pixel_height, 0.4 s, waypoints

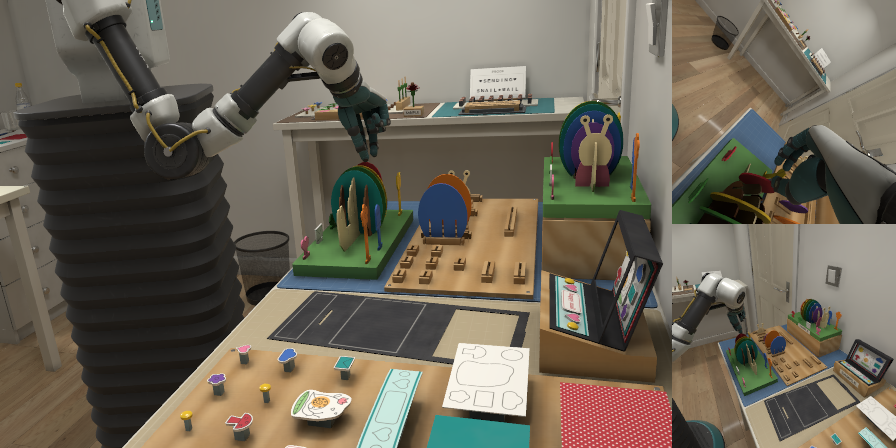R 35 241 1130, 19 98 -6, 30 0 96, 13, tips 15 32 125, 24 60 125, 6 61 125, -10 40 66, -22 39 59. Base. Camera 383, -3 31 95, 100 9 0

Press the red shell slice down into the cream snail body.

R366156133500500500499t500501499i500500500m500500500r500500500l500500499
